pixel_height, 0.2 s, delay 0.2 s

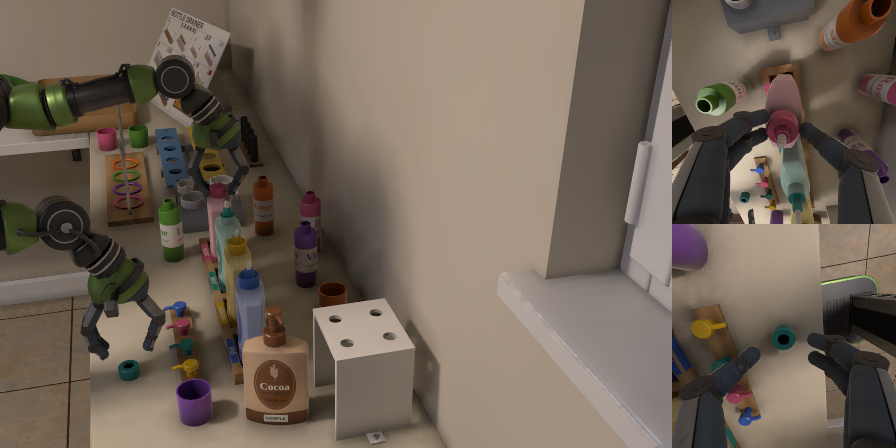R -334 750 1050, -2 100 0, -98 -2 -19, 52, tips 0 -35 145, 12 34 146, -12 34 147. L -230 649 1437, -2 100 0, 100 2 1, 32, tips 0 26 145, 12 -24 147, -12 -24 147. Base. Camera 812, 0 45 89, 100 0 0

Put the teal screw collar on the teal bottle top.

R125343062500500500501t500500500i500500500m500500500 L218186163500500500480t500495499i500505499m500506499 B500500500
